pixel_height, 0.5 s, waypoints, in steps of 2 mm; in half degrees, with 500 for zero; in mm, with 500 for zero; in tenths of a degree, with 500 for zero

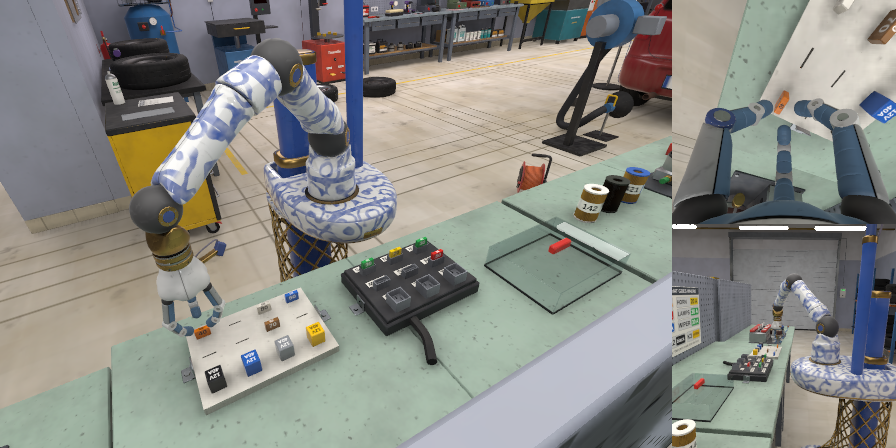R -288 534 482, 0 100 1, 47 0 -88, 29, tips 0 -23 147, 19 11 146, -20 12 147. Base. Camera 1450, -2 56 83, 100 4 0

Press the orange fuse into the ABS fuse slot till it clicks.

R200326448500500500501t500500500i500500499m500500499
